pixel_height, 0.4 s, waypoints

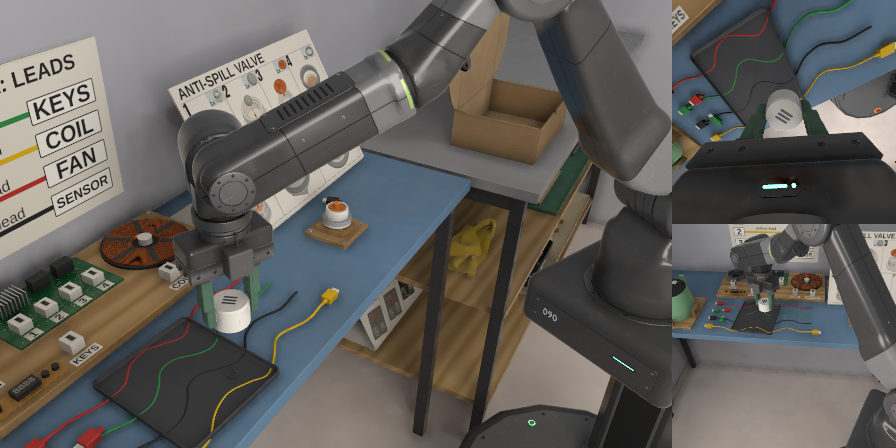R -128 534 637, 0 100 0, 82 0 57, 49. Camera 644, 1 54 84, 100 -1 0

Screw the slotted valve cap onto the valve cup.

R285243111500480500490
